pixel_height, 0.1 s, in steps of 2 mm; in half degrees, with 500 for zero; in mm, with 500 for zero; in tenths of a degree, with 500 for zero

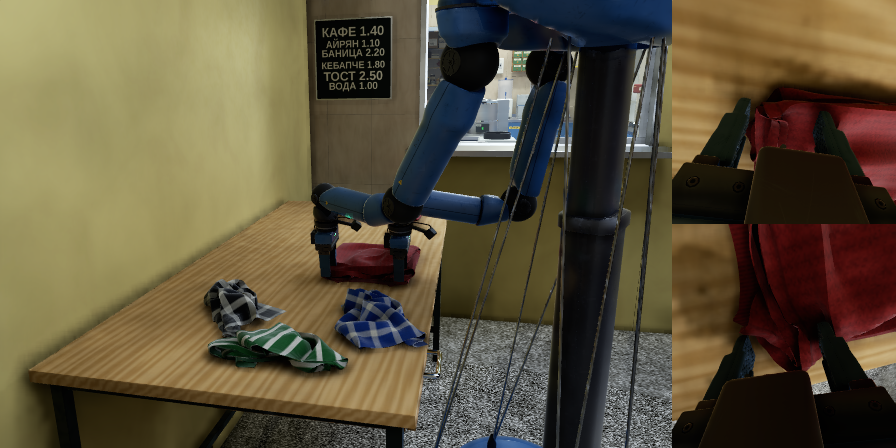R 177 524 1498, 3 99 15, 23 -15 96, 66. L -32 524 1547, 3 99 11, 23 -12 97, 66. Base. Camera 1359, 0 25 97, 100 2 0

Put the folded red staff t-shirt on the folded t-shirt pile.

R400274412500500500500 L328270412500500500500 B500500500
